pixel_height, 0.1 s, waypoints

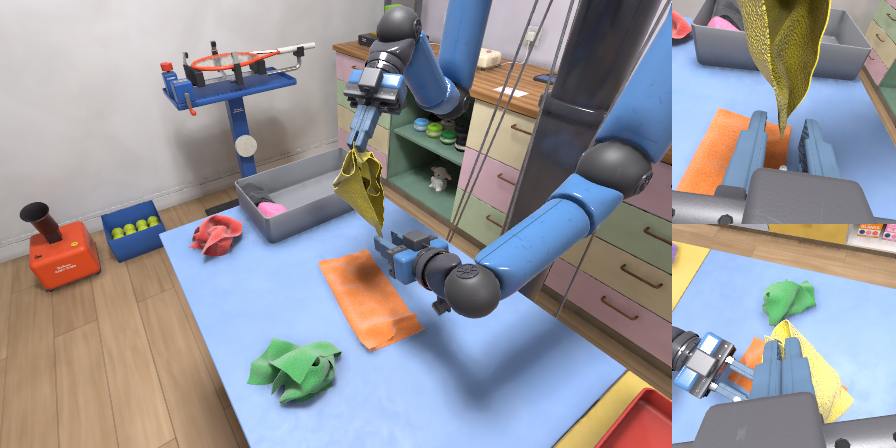R 28 277 580, -36 64 -68, -88 0 47, 4. L 87 469 542, -42 31 86, 90 0 44, 28. Base. Camera 607, -2 62 79, 100 3 0

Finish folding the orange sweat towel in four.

R356141330500500500496 L384238133500499500500 B501500500
